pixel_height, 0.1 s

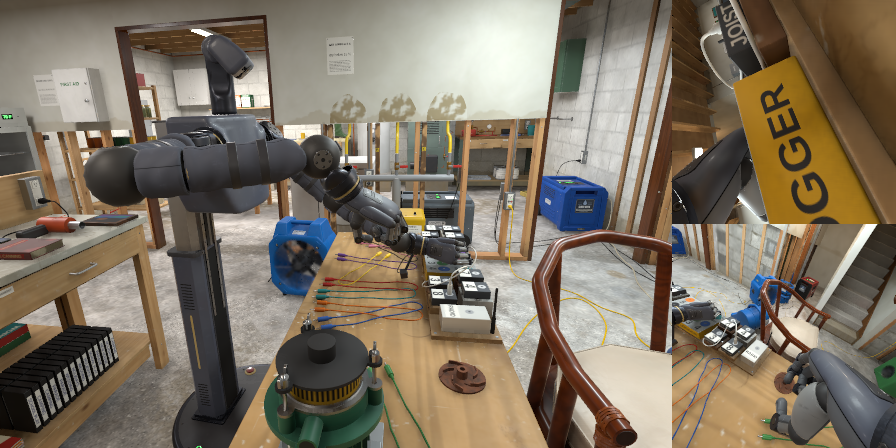R 76 258 688, 2 96 27, 100 0 -6, 11, tips 17 28 106, 18 66 108, 6 44 74, -10 40 66, -21 39 60. L 402 461 1079, 91 25 34, -37 11 92, 0, tips 15 -36 106, 18 -57 108, 7 -45 63, -10 -43 56, -22 -42 51. Base. Camera 532, -1 30 96, 100 3 0

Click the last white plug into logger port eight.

R378244274500500500501t500500500i499500500m500500500r500500500l500500500 L466255079500500500502t500502500i500498500m500500500r499500500l500500501 B500500500
